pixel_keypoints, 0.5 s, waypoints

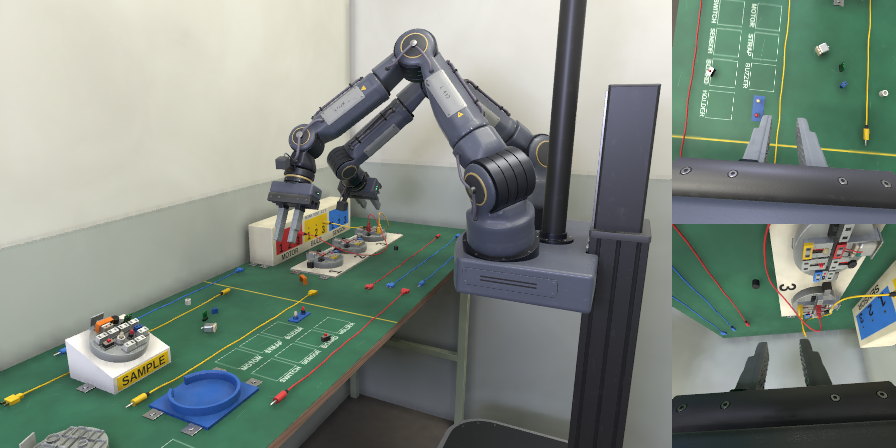R 102 -58 1566, 38 45 81, -88 -10 47, 34. L -113 28 1179, -21 96 -17, -88 -11 47, 26. Base. Camera 483, -1 -97 -24

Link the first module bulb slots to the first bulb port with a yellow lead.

R519438499541470499525468499 L460442499440517499457520499 B496646499
